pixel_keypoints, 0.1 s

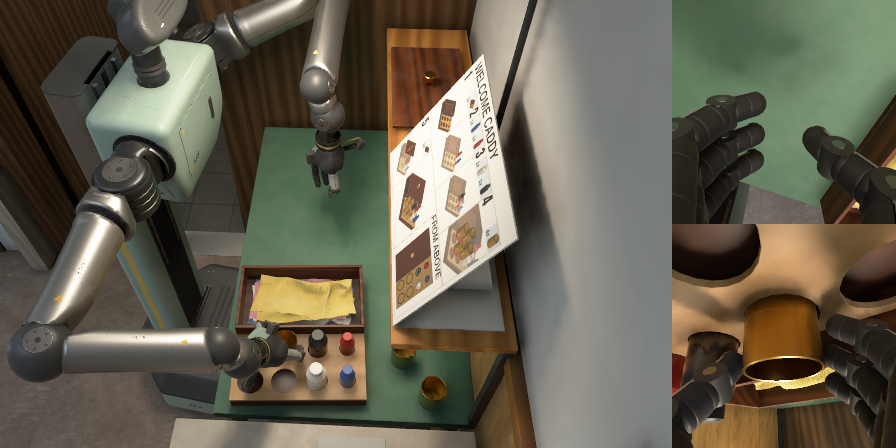R -118 268 1303, 26 7 96, -90 -35 27, 53, tips 0 -36 144, 23 37 147, 0 34 148, -23 37 147. L -18 -97 1471, 0 62 78, 31 74 -59, 26, tips 0 22 145, 23 -21 147, 0 -21 147, -23 -21 146. Base. Camera 2065, 0 -62 -78

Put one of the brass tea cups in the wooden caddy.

R427686500464687498431663502t500491500i500500500m500508500r500500500 L491391500495453498489431501t500500500i500500500m500500500r500500500 B500500500
